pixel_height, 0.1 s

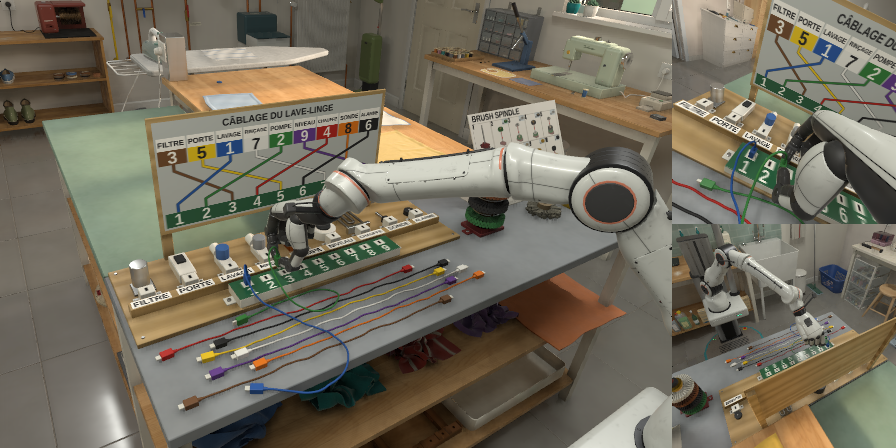R -86 642 899, -21 97 -7, -53 -5 85, 2, tips 23 49 154, 26 81 157, 10 65 87, -14 62 77, -32 60 70. Base. Camera 727, 3 51 86, 100 -6 0

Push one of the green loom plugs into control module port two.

R278262085500500500498t502511495i502488494m500499501r499500501l501500501 B500500500
